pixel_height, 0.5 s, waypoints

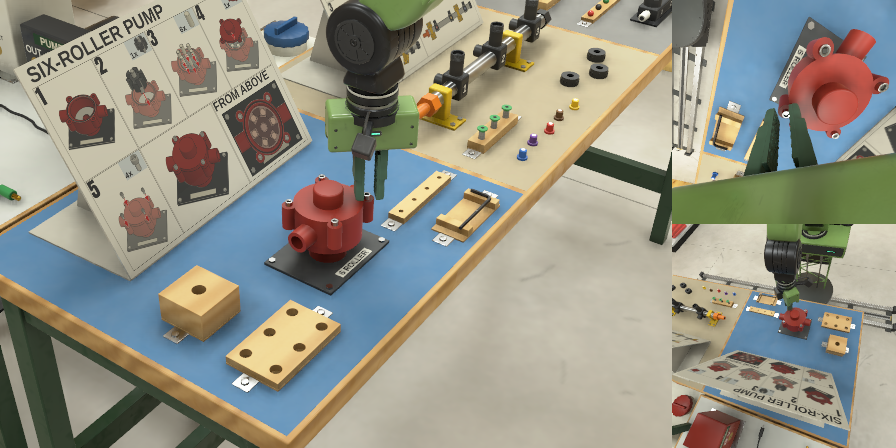R 50 709 1032, 0 100 0, -99 0 -11, 15. Camera 795, 1 59 81, 100 -1 0

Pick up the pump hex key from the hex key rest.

R365194086500500500500
